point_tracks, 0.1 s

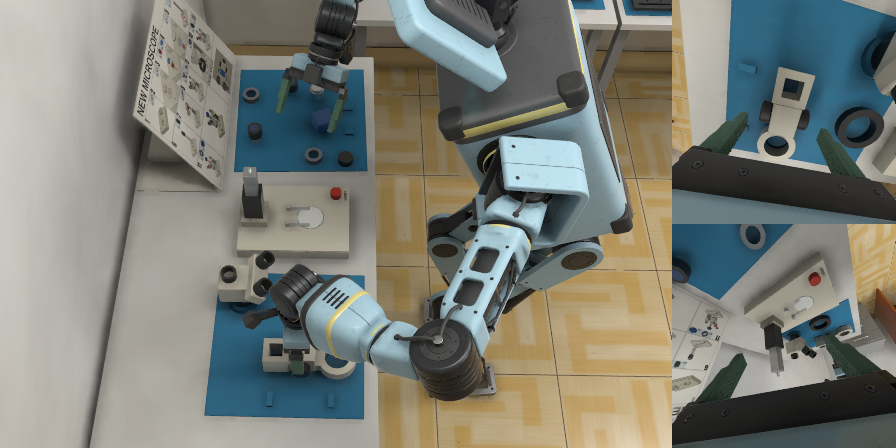R -62 -225 1782, -28 90 32, 90 37 -23, 110. L -70 229 1630, -1 55 84, 2 -84 55, 96. Base. Camera 1585, 1 -55 -84
0: (321.2, 60.6, 1.744)
1: (277.8, 105.5, 1.797)
2: (333.1, 126.4, 1.767)
10: (296.6, 313.7, 1.530)
11: (299.8, 315.3, 1.662)
12: (297.0, 370.7, 1.599)
base: (0.000, 0.000, 0.000)

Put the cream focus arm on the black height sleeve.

0: (321.2, 60.6, 1.744)
1: (277.7, 105.5, 1.797)
2: (333.1, 126.4, 1.767)
10: (296.9, 319.1, 1.551)
11: (300.1, 320.3, 1.684)
12: (297.3, 375.1, 1.620)
